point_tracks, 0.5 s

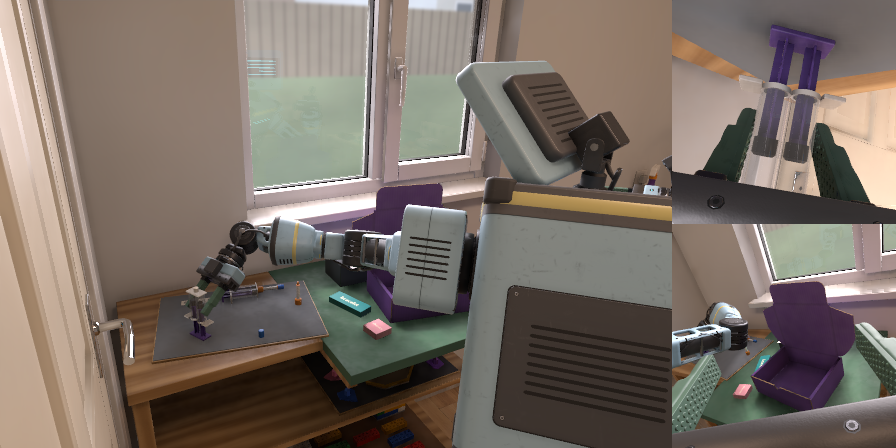R 576 -64 1039, -83 -15 54, 56 -25 79, 110. L -334 202 1128, -46 79 -41, 83 21 -52, 45. Base. Camera 1484, 1 -93 -36
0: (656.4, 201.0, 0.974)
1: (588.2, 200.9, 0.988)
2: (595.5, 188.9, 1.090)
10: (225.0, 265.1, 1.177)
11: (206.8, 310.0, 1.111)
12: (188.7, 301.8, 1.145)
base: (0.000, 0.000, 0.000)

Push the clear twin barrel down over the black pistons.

0: (656.0, 201.0, 0.974)
1: (587.8, 200.9, 0.988)
2: (595.1, 189.0, 1.091)
10: (225.6, 275.5, 1.186)
11: (206.9, 320.5, 1.125)
12: (191.6, 313.4, 1.154)
